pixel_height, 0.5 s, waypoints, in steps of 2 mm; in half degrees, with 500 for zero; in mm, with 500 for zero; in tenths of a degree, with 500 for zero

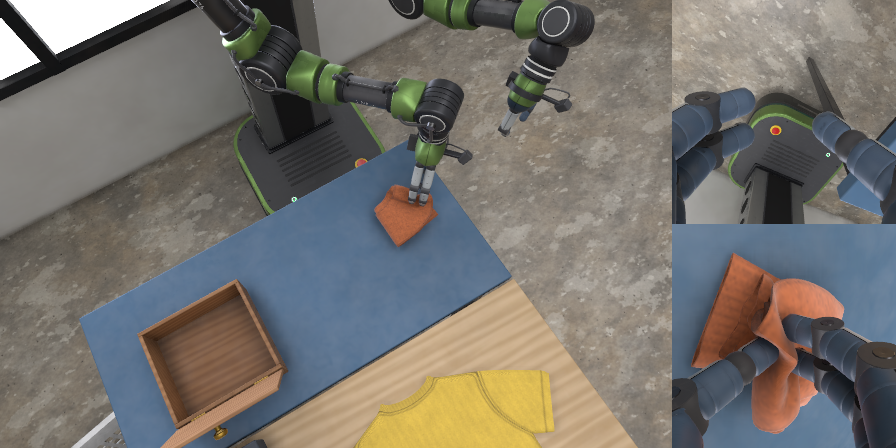R 109 1024 458, -18 79 -59, -23 -61 -76, 1, tips 0 -11 144, 12 7 147, -12 7 148. L 311 969 600, 0 100 0, -62 0 -79, 34, tips 0 26 146, 12 -25 146, -12 -25 146. Base. Camera 1882, -6 93 36, 100 7 0

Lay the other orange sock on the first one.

R417196428500500500499t500512495i500488495m500488495 L512121457500500500501t500500500i500500500m500500500 B500500500
